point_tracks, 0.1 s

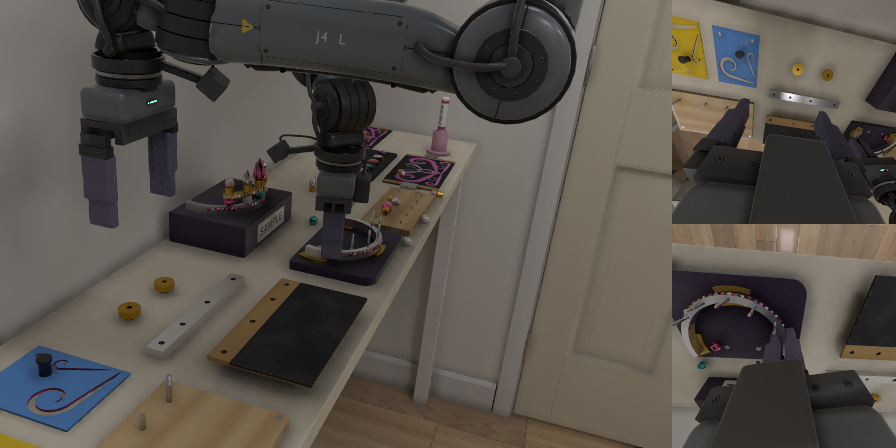R -6 34 933, -8 92 39, -8 38 -92, 8. L -215 -28 690, -8 92 38, 33 -34 88, 94. Base. Camera 1247, 8 -92 -38
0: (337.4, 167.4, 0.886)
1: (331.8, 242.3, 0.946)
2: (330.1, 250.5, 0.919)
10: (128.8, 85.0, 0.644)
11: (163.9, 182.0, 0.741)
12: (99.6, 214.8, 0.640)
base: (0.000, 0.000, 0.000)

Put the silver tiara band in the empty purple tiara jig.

0: (337.3, 170.2, 0.887)
1: (331.5, 246.0, 0.943)
2: (330.3, 251.8, 0.925)
10: (128.7, 84.9, 0.644)
11: (163.8, 182.0, 0.741)
12: (99.5, 214.7, 0.640)
